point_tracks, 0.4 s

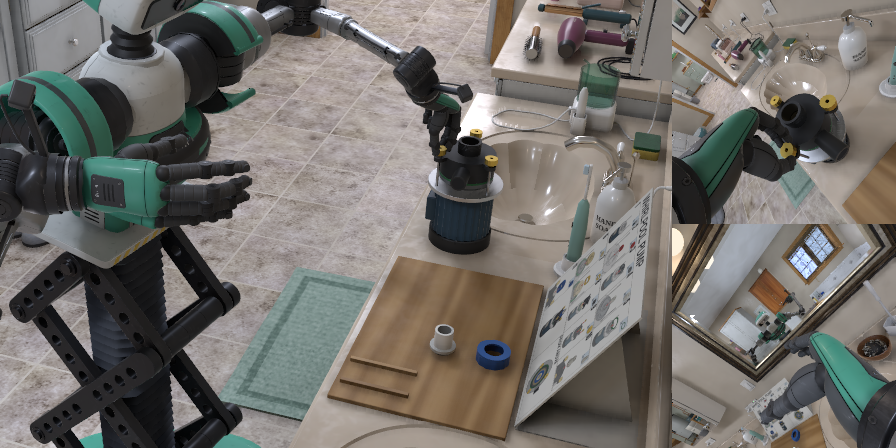R -144 -75 1077, 74 -29 61, 67 35 -65, 96, tips 15 -12 123, 21 106 124, 4 106 125, -13 107 122, -28 104 102. L 210 -155 1927, -5 85 52, -61 39 -69, 19, tips 16 -30 124, 24 -63 126, 6 -64 125, -10 -41 66, -22 -39 59. Base. Camera 1077, 4 -86 -51
0: (112.1, 183.9, 1.003)
1: (177.1, 140.9, 1.114)
2: (238.0, 172.1, 1.039)
3: (0.015, -0.012, 0.123)
4: (0.021, 0.106, 0.124)
5: (0.004, 0.106, 0.125)
6: (-0.013, 0.107, 0.122)
7: (-0.028, 0.104, 0.102)
10: (446.4, 90.1, 1.864)
11: (434.5, 148.7, 1.914)
12: (444.9, 142.3, 1.940)
13: (0.016, -0.030, 0.124)
14: (0.024, -0.063, 0.126)
15: (0.006, -0.064, 0.125)
16: (-0.010, -0.041, 0.066)
17: (-0.022, -0.039, 0.059)
base: (0.000, 0.000, 0.000)

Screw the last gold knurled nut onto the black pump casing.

0: (111.3, 183.2, 1.004)
1: (176.4, 140.4, 1.115)
2: (237.2, 171.4, 1.039)
10: (445.5, 90.4, 1.865)
11: (433.2, 145.7, 1.926)
12: (444.0, 146.0, 1.928)
13: (0.016, -0.048, 0.118)
14: (0.022, -0.055, 0.122)
15: (0.006, -0.054, 0.121)
16: (-0.010, -0.041, 0.061)
17: (-0.020, -0.040, 0.055)
